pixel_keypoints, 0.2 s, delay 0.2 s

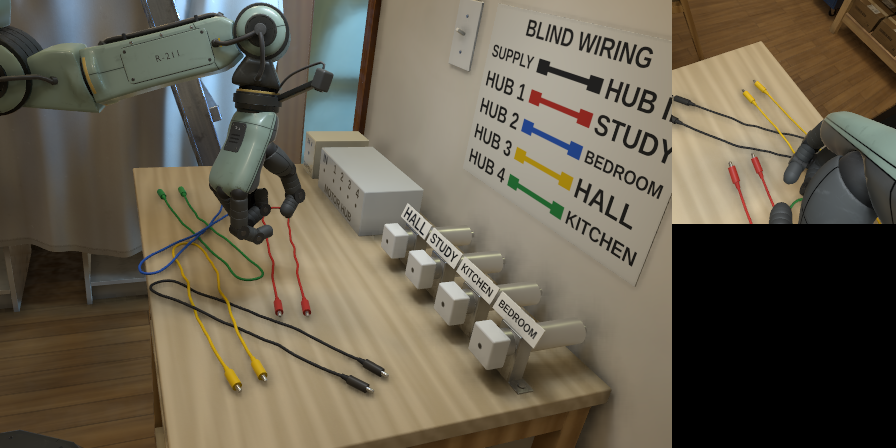R -82 3 816, 34 74 57, -63 63 -44, 12, tips 22 34 129, 24 79 131, 8 52 90, -13 49 79. Base. Camera 1315, 11 -89 -44

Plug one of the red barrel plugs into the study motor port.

R434446537469547517448563518t500500500m500500500r500500500 B500500500
